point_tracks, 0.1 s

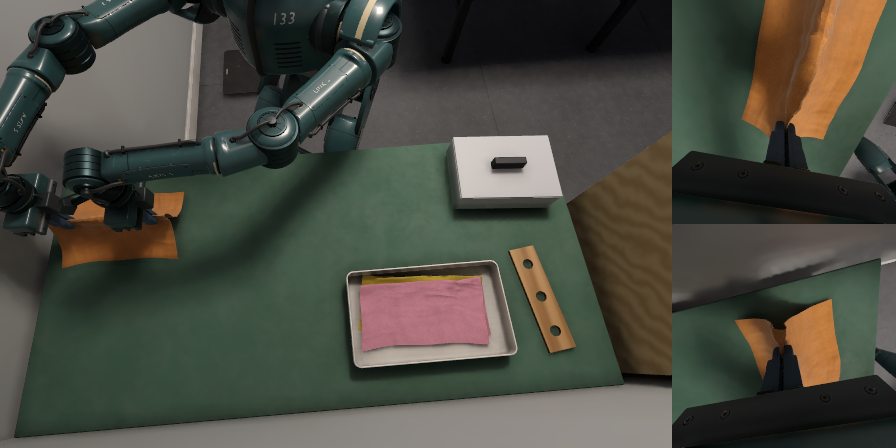R -571 -3 780, 2 35 94, -8 -93 35, 2. L -395 -13 781, 1 34 94, -10 -94 34, 2. Base. Camera 798, -1 -34 -94
0: (19.5, 198.1, 0.667)
1: (65.1, 226.4, 0.776)
2: (67.0, 216.6, 0.784)
10: (117.5, 193.6, 0.668)
11: (149.9, 212.1, 0.785)
12: (149.1, 221.8, 0.777)
base: (0.000, 0.000, 0.000)

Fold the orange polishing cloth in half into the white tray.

0: (7.4, 191.8, 0.642)
1: (56.4, 221.4, 0.751)
2: (58.3, 212.4, 0.758)
10: (108.6, 187.1, 0.643)
11: (143.5, 207.7, 0.759)
12: (142.7, 216.7, 0.752)
